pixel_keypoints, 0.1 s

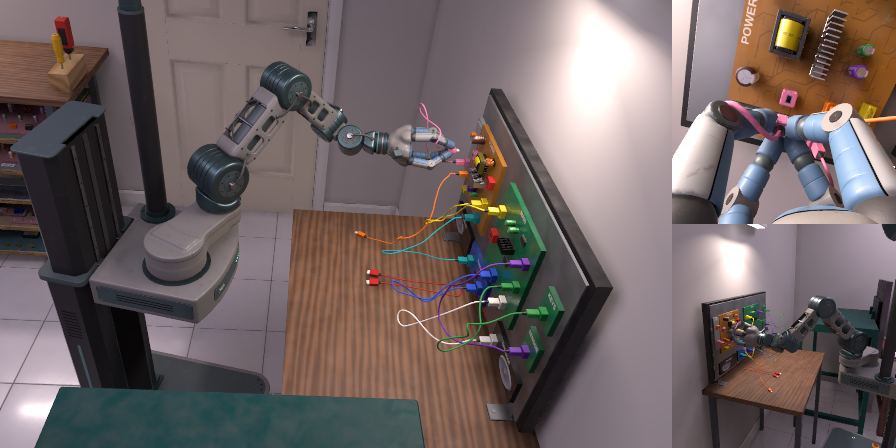R 297 -199 1510, 99 10 -7, 2 38 92, 14, tips 0 -20 158, 13 0 154, 0 12 158, -12 0 157. Base. Camera 1068, 9 -78 -62

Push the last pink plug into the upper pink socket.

R565387499610389501609394493t500518490i481500489m500499500r501500500 B500500500
